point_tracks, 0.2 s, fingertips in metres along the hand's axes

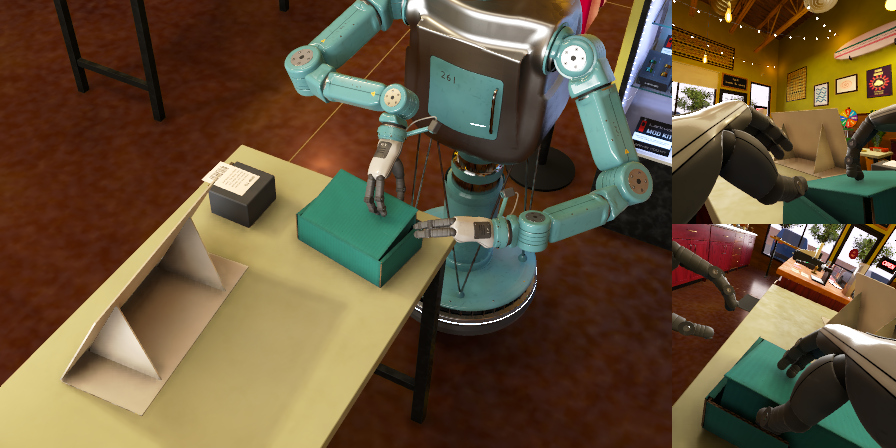R 120 -46 1832, 19 88 43, -64 45 -62, 53, tips 15 13 124, 21 81 126, 4 81 125. L 187 11 1742, -84 6 53, 54 1 84, 35, tips 15 -21 124, 21 -72 125, 4 -72 126. Base. Camera 1385, -1 -71 -71
0: (380.8, 151.9, 1.780)
1: (399.8, 195.1, 1.854)
2: (379.7, 209.5, 1.809)
3 thumb: (0.015, 0.013, 0.124)
4 index: (0.021, 0.081, 0.126)
5 middle: (0.004, 0.081, 0.125)
10: (478.3, 224.8, 1.678)
11: (430.3, 228.1, 1.765)
12: (418.5, 228.1, 1.718)
13 thumb: (0.015, -0.021, 0.124)
14 index: (0.021, -0.072, 0.125)
15 middle: (0.004, -0.072, 0.126)
base: (0.000, 0.000, 0.000)

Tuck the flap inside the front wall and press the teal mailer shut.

0: (379.5, 156.9, 1.788)
1: (400.8, 196.7, 1.867)
2: (381.1, 213.2, 1.824)
4 index: (0.021, 0.082, 0.126)
5 middle: (0.004, 0.080, 0.125)
10: (478.1, 225.0, 1.678)
11: (430.1, 228.3, 1.765)
12: (418.3, 228.3, 1.719)
15 middle: (0.004, -0.071, 0.126)
